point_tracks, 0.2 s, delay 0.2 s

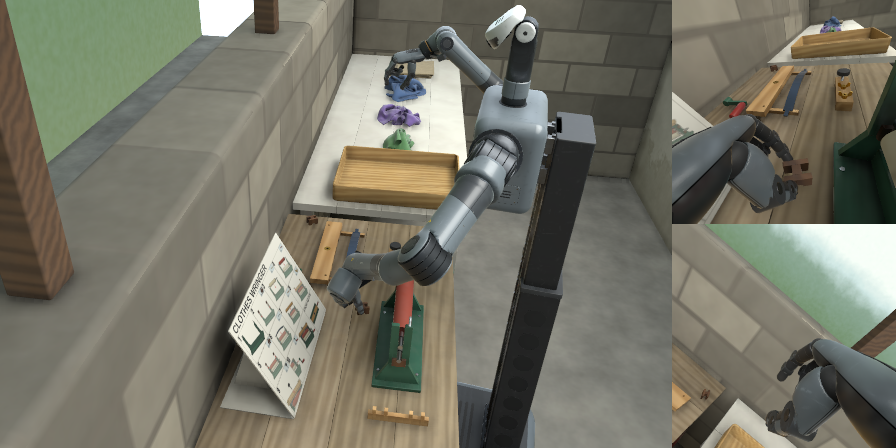R 204 -486 2124, -32 80 52, -95 -29 -14, 25, tips 17 18 123, 26 75 125, 6 44 75, -13 40 67. L 62 240 1803, 40 69 61, 45 43 -78, 10, tips 15 -27 123, 25 -63 124, 6 -44 68, -13 -40 60. Base. Camera 1225, 2 -85 -53
0: (407.1, 49.2, 2.062)
1: (400.2, 84.1, 2.127)
2: (387.9, 79.9, 2.121)
3: (0.017, 0.018, 0.123)
4: (0.026, 0.075, 0.125)
5: (0.006, 0.044, 0.075)
6: (-0.013, 0.040, 0.067)
10: (340.2, 279.2, 1.730)
11: (358.7, 307.9, 1.791)
12: (353.8, 302.4, 1.815)
13: (0.015, -0.027, 0.123)
14: (0.025, -0.063, 0.124)
15: (0.006, -0.044, 0.068)
16: (-0.013, -0.040, 0.060)
base: (0.000, 0.000, 0.000)

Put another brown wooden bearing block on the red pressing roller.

0: (407.1, 49.2, 2.062)
1: (400.1, 84.1, 2.127)
2: (388.0, 79.9, 2.121)
4: (0.026, 0.076, 0.125)
5: (0.006, 0.044, 0.074)
6: (-0.013, 0.040, 0.066)
10: (340.1, 276.1, 1.724)
11: (357.9, 304.0, 1.789)
12: (354.6, 300.3, 1.804)
13: (0.019, -0.043, 0.118)
14: (0.024, -0.047, 0.119)
15: (0.006, -0.045, 0.064)
16: (-0.013, -0.041, 0.057)
